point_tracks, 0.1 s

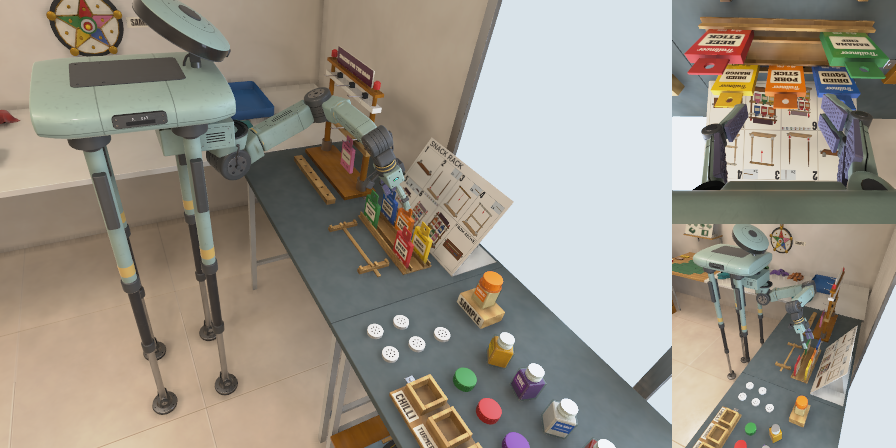R 200 -84 1394, 34 60 72, -43 -58 69, 90. Base. Camera 1772, 9 -78 -62
0: (387.7, 171.0, 1.308)
1: (406.6, 206.3, 1.356)
2: (388.6, 187.7, 1.432)
base: (0.000, 0.000, 0.000)

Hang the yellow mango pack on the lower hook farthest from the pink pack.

0: (399.0, 183.6, 1.293)
1: (416.5, 219.5, 1.341)
2: (398.0, 199.8, 1.417)
